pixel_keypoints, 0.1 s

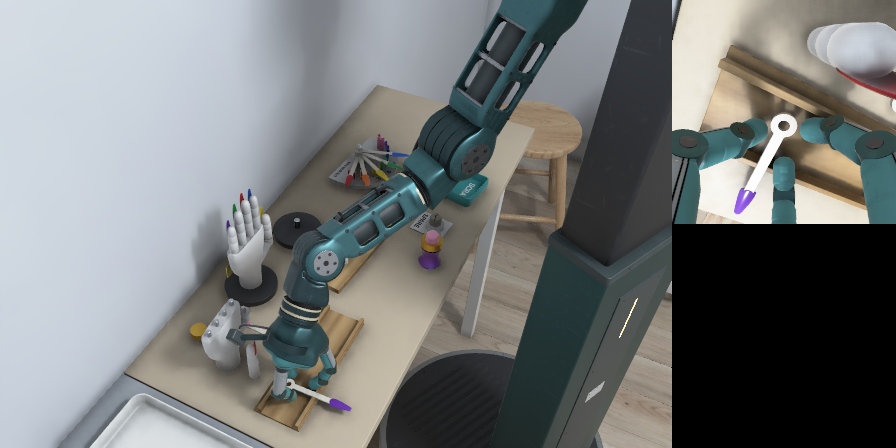R -60 257 1138, 0 72 69, 50 -60 63, 30, tips 0 -24 153, 21 12 153, -20 11 153. Base. Camera 997, 0 -72 -69

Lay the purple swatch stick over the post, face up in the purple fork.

R459666500456747503468721497t500506500i494497500m505497500
